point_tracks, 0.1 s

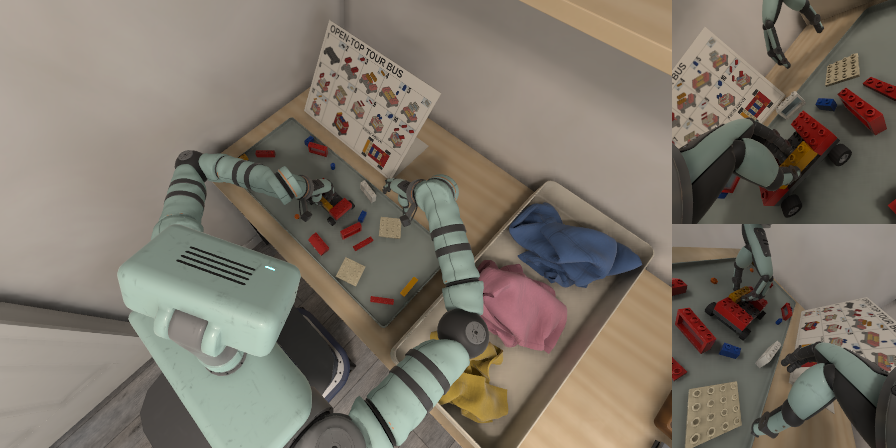R 168 -64 887, 4 39 92, -52 -78 36, 74, tips 12 -4 104, 20 82 105, 6 82 105. L -37 -69 934, 2 40 91, -77 60 -24, 10, tips 13 -28 104, 20 -51 105, 6 -50 105. Base. Camera 897, -4 -39 -92
0: (401.1, 177.8, 0.777)
1: (404.8, 213.0, 0.870)
2: (385.1, 188.0, 0.904)
3: (0.012, -0.004, 0.104)
4: (0.020, 0.082, 0.105)
5: (0.006, 0.082, 0.105)
10: (320.0, 177.9, 0.825)
11: (318.6, 202.5, 0.931)
12: (326.6, 196.6, 0.938)
13: (0.013, -0.028, 0.104)
14: (0.020, -0.051, 0.105)
15: (0.006, -0.050, 0.105)
base: (0.000, 0.000, 0.000)

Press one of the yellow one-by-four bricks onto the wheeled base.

0: (400.9, 177.7, 0.777)
1: (404.6, 212.9, 0.870)
2: (384.9, 187.9, 0.904)
10: (319.1, 178.3, 0.833)
11: (320.0, 202.5, 0.939)
12: (325.2, 198.6, 0.944)
13: (0.015, -0.045, 0.098)
14: (0.019, -0.042, 0.102)
15: (0.005, -0.042, 0.102)
